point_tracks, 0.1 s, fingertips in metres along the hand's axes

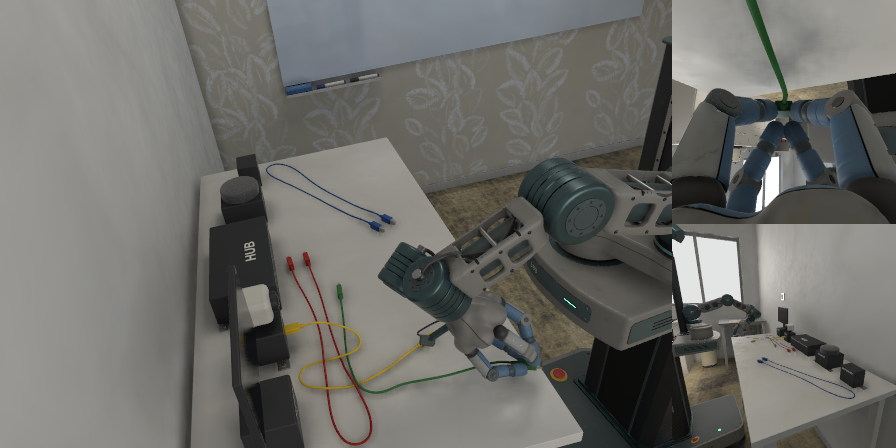R 317 222 875, 79 56 23, 54 -83 15, 15, tips 0 -21 156, 20 0 156, 0 12 158, -12 0 158. Base. Camera 778, -13 -81 -57
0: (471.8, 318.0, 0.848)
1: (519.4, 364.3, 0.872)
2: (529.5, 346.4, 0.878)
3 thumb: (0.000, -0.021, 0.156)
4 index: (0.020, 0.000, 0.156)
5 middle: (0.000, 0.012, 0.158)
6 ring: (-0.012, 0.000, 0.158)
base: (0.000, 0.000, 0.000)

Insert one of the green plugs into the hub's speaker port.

0: (469.5, 310.7, 0.844)
1: (519.4, 351.9, 0.872)
2: (524.8, 341.4, 0.876)
3 thumb: (0.000, 0.004, 0.141)
4 index: (-0.019, 0.000, 0.127)
5 middle: (0.000, 0.012, 0.157)
6 ring: (-0.012, 0.000, 0.157)
